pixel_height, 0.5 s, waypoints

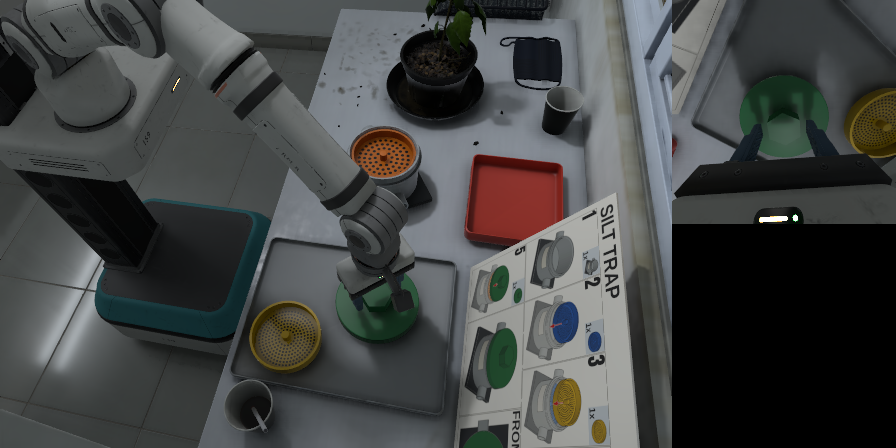R 0 766 356, 0 100 1, -88 0 -47, 62. Base. Camera 819, -7 84 54, 100 9 0

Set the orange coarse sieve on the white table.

R377238128483491481474 B500500500
